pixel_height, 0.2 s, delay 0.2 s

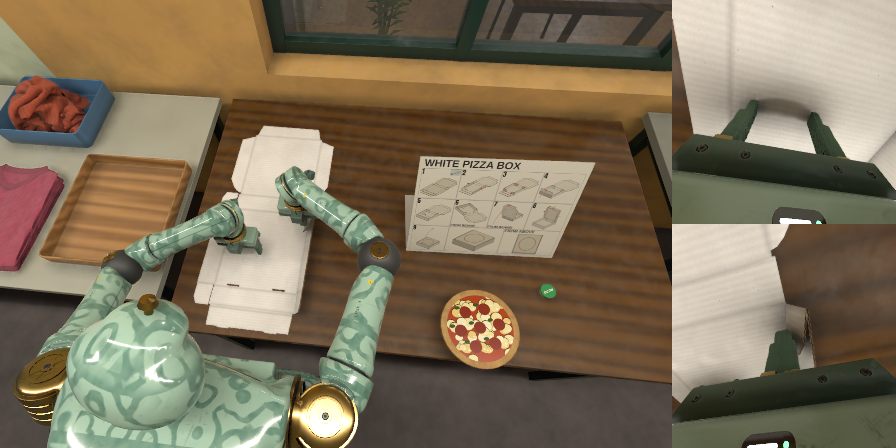R -126 957 465, 0 100 1, 99 0 -12, 0. L -297 982 388, 0 100 0, 99 0 -11, 70. Base. Camera 997, -3 90 43, 100 3 0

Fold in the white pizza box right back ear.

R301234062499500500500 L246250004499500501501 B500500500
